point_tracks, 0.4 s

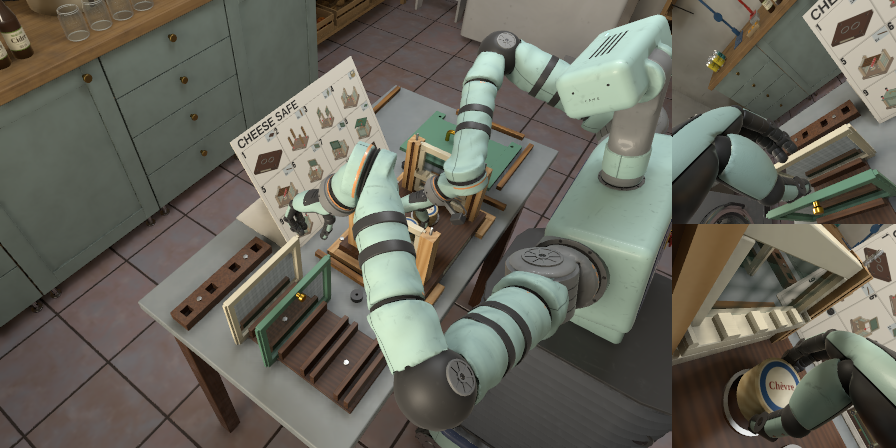R 159 9 1101, 1 65 76, -98 -16 15, 50, tips 14 7 105, 20 70 105, 5 70 105. L -40 11 835, 1 65 76, 93 27 -24, 26, tips 12 -20 105, 20 -59 106, 6 -58 105. Base. Camera 917, 0 -65 -76
0: (411.6, 189.4, 1.010)
1: (421.1, 229.5, 1.096)
2: (390.1, 224.4, 1.106)
3: (0.014, 0.007, 0.105)
4: (0.020, 0.070, 0.105)
5: (0.005, 0.070, 0.105)
10: (308.5, 178.9, 0.744)
11: (324.4, 233.2, 0.830)
12: (299.4, 225.9, 0.841)
13: (0.012, -0.020, 0.105)
14: (0.020, -0.059, 0.106)
15: (0.006, -0.058, 0.105)
base: (0.000, 0.000, 0.000)

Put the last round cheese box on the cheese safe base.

0: (410.7, 191.8, 1.018)
1: (417.4, 231.0, 1.105)
2: (393.1, 227.3, 1.113)
3: (0.014, 0.020, 0.104)
4: (0.019, 0.063, 0.105)
5: (0.005, 0.064, 0.104)
10: (308.6, 178.8, 0.744)
11: (324.6, 233.2, 0.830)
12: (299.5, 225.9, 0.841)
13: (0.012, -0.019, 0.105)
